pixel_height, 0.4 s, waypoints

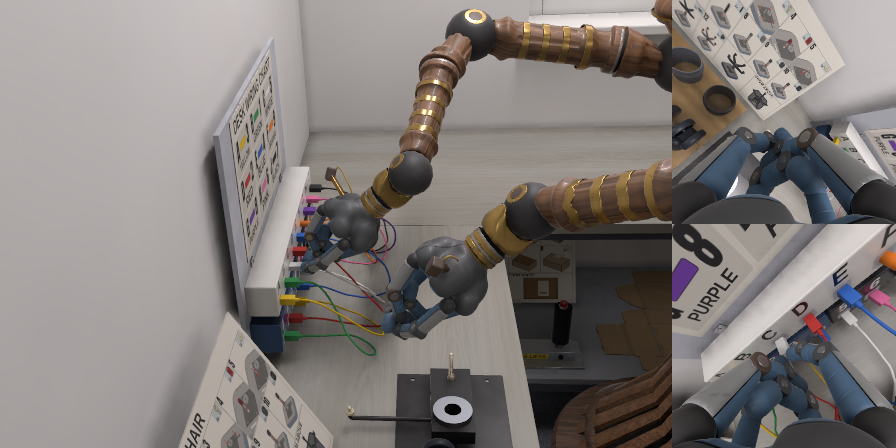R -106 811 1305, -74 67 7, 67 74 0, 0, tips 0 27 137, 11 7 176, 0 -26 94, -11 5 177. L 32 717 952, -77 63 -6, -63 -77 -6, 0, tips 0 -27 137, -7 -17 162, 0 26 94, 5 -2 164. Base. Camera 962, -3 49 87, 100 6 0

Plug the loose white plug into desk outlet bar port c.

R299258152501499501500t500508484i481491487m500501515r519493487 L383326244500500500500t500493485i498506499m500499515r503495497 B500500500
